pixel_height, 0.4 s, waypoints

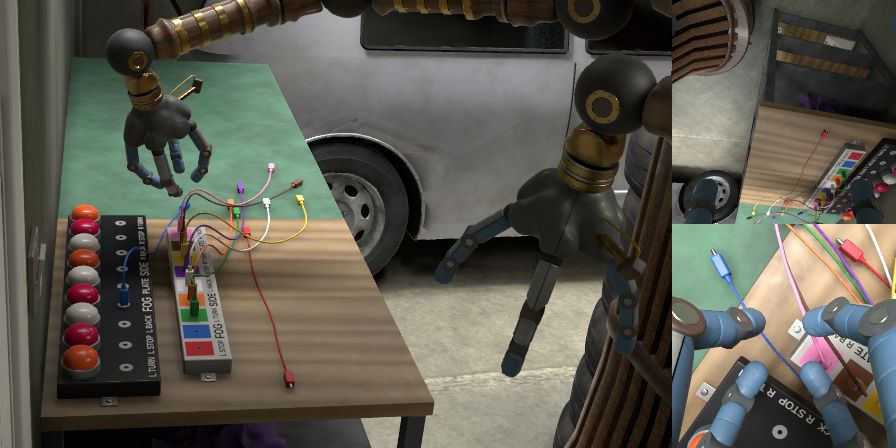R -230 764 1819, 28 92 29, 8 28 -96, 48, tips 0 -34 179, 34 0 179, 0 34 179, -34 0 179. L 286 563 1051, -9 98 19, -35 15 -93, 195, tips 0 110 179, 110 0 179, 0 -110 179, -110 0 179. Base. Camera 885, 4 42 91, 100 -10 0

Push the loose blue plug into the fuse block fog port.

R173187076508451496499t500500500i500500500m500500500r500500500 L533305322 B500500500
